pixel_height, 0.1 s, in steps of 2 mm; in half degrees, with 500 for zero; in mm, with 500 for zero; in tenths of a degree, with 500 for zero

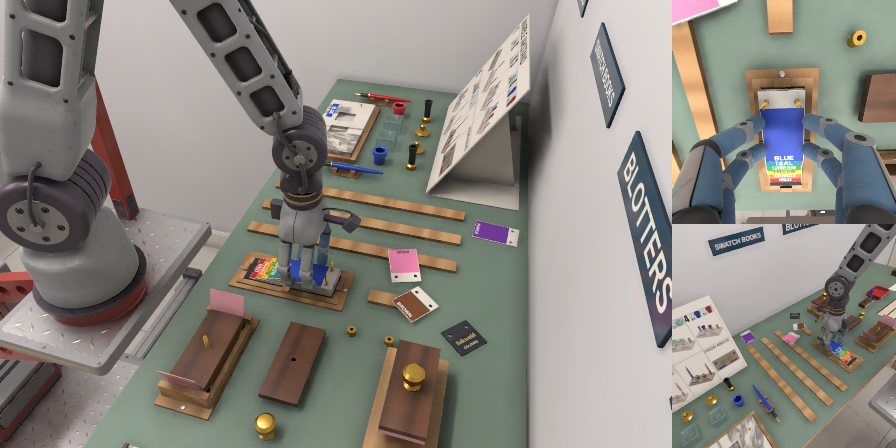R -50 609 601, 0 100 1, -29 1 -96, 42, tips 18 -29 147, 18 30 147, -18 29 146, -18 -29 147. Base. Camera 1498, 0 65 76, 100 0 0

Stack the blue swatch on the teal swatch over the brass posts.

R305266446500500500501t500500500i500500500m500500500r500499500 B500500500
